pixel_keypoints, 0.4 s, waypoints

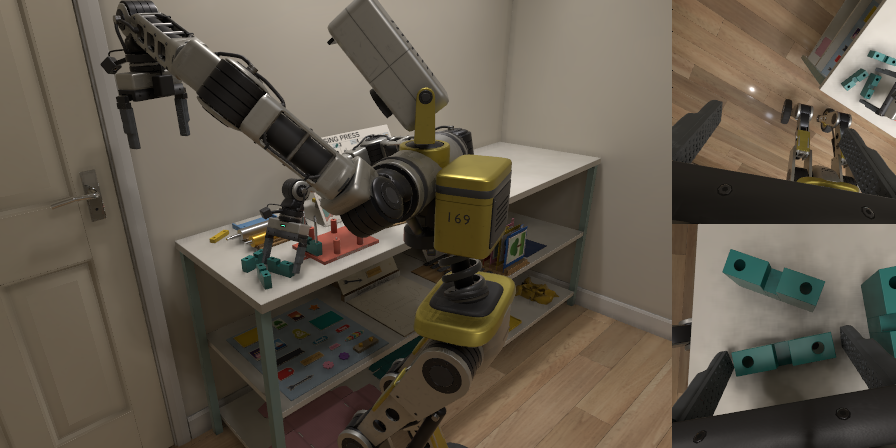R -151 111 1317, -20 98 2, -82 -18 54, 100. L -340 -171 933, 5 92 38, 52 -35 78, 110. Base. Camera 622, -5 -92 -38

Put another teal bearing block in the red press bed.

R453495500456563507432554493 B500500500
